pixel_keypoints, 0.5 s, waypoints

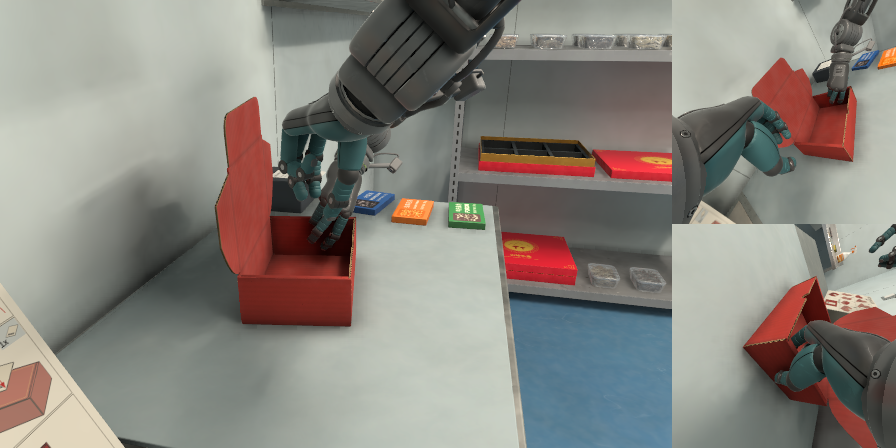R -27 27 947, -47 79 39, -6 42 -91, 3, tips 15 38 124, 25 56 124, 1 56 123, -10 43 56. L -18 -29 576, -15 83 53, 56 51 -65, 30, tips 15 -24 124, 24 -69 125, 6 -69 125, -10 -40 66. Base. Camera 1254, 0 -94 -35

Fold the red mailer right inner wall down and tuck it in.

R516439502485517499484523504t505538478i495483492m504486492r500500500 L499303503497477500470442505t500500500i500499499m500500499r500500500 B488434400
